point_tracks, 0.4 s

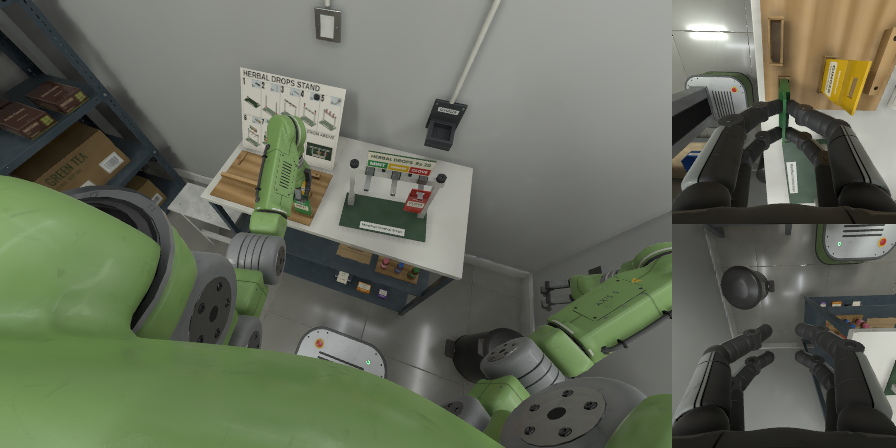R 559 200 624, 0 49 87, -94 -29 16, 25, tips 18 -20 147, 18 20 147, -18 21 147, -18 -20 146. L -118 -96 815, 0 49 87, 33 -82 46, 0, tips 18 7 146, 18 -7 146, -18 -7 146, -18 7 147. Base. Head 19 61. Camera 793, 0 -49 -87
0: (601.2, 290.3, 0.520)
1: (566.4, 305.3, 0.621)
2: (547.2, 299.3, 0.628)
3: (0.018, -0.020, 0.147)
4: (0.018, 0.020, 0.147)
5: (-0.018, 0.021, 0.147)
6: (-0.018, -0.020, 0.146)
10: (293.6, 169.1, 0.711)
11: (300.3, 191.4, 0.820)
12: (297.9, 196.1, 0.811)
13: (0.018, 0.007, 0.146)
14: (0.018, -0.007, 0.146)
15: (-0.018, -0.007, 0.146)
16: (-0.018, 0.007, 0.147)
base: (0.000, 0.000, 0.000)
head: (0.334, 1.061)

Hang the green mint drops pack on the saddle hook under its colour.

0: (601.4, 290.4, 0.520)
1: (566.6, 305.5, 0.620)
2: (547.2, 299.4, 0.628)
3: (0.018, -0.020, 0.146)
4: (0.018, 0.021, 0.147)
6: (-0.018, -0.020, 0.147)
10: (302.5, 163.0, 0.669)
11: (308.2, 187.3, 0.778)
12: (305.9, 192.2, 0.769)
13: (0.018, -0.001, 0.143)
14: (0.018, 0.005, 0.141)
15: (-0.018, 0.007, 0.140)
16: (-0.018, -0.007, 0.140)
